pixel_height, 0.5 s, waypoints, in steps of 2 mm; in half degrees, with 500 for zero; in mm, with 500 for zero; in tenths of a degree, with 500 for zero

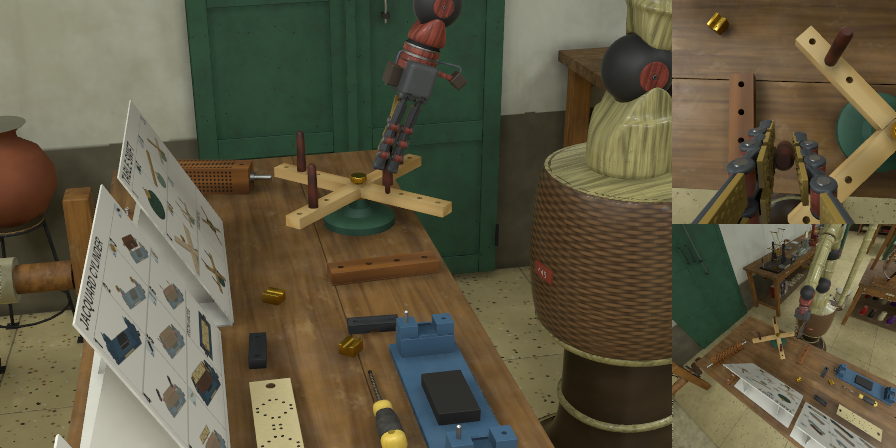R 69 570 1619, -33 94 -9, -23 1 97, 16. Base. Camera 1536, -1 39 92, 100 3 0

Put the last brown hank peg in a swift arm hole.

R414154473501500499491 B500500500
